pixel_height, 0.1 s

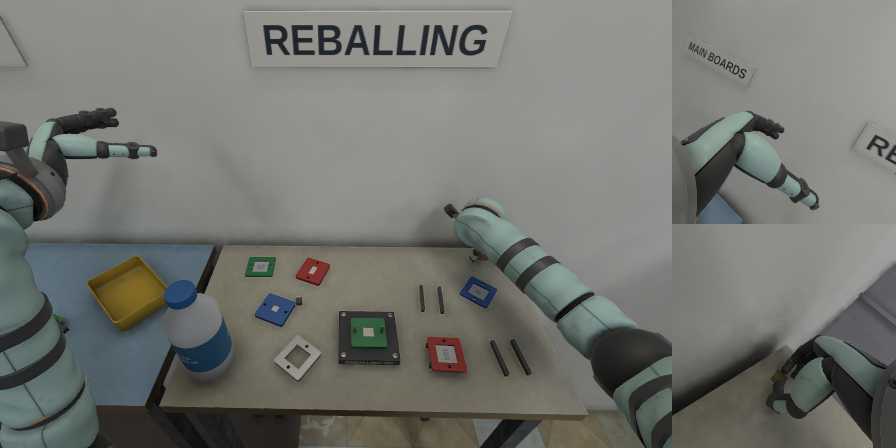R 338 552 534, -6 98 20, 96 0 28, 6, tips 15 25 90, 15 51 92, 5 37 63. L -260 177 388, 62 19 76, 74 17 -65, 81, tips 13 10 103, 18 -89 104, 3 -89 105. Base. Camera 550, 0 64 77, 100 0 0

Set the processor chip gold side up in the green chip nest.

R482258000500500500499t500501500i500498500m500500498 L126132373500500500500 B500500500
